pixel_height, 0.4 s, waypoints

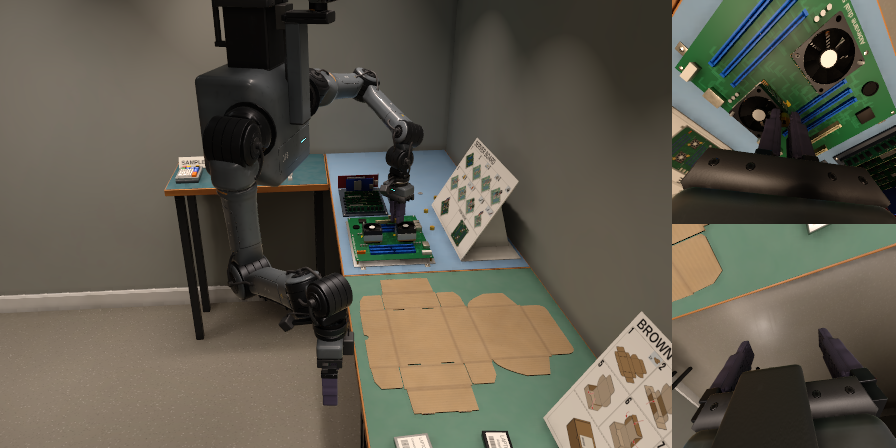R -19 798 886, 0 100 0, -4 0 -100, 94. L 191 811 1670, 0 100 0, -69 0 73, 14. Base. Camera 897, -1 45 90, 100 1 0

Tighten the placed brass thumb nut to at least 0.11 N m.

R330380099 L396217086500510500515 B500500500
